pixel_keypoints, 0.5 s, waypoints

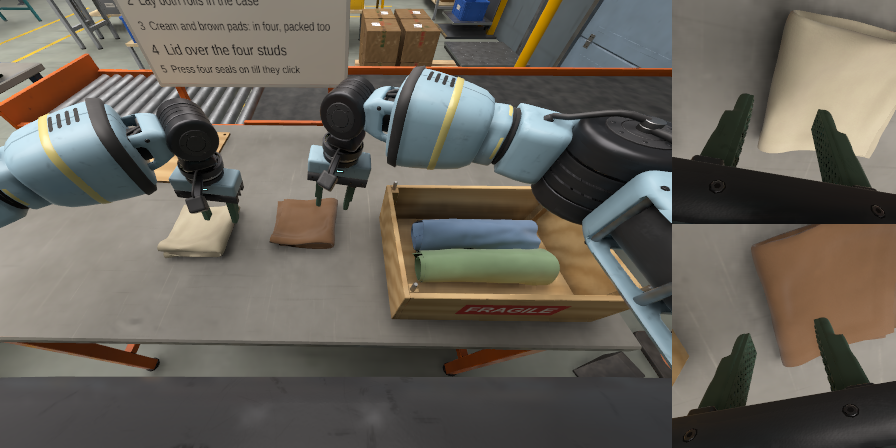R -7 -49 523, -13 59 79, -99 -12 -7, 48. L -253 -19 530, -14 59 79, -99 -11 -9, 48. Base. Head 0 53. Camera 479, 0 -60 -80

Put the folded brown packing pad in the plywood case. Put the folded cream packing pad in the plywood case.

R503437609510495589481489592 L378449572377500561407504559 B500500500
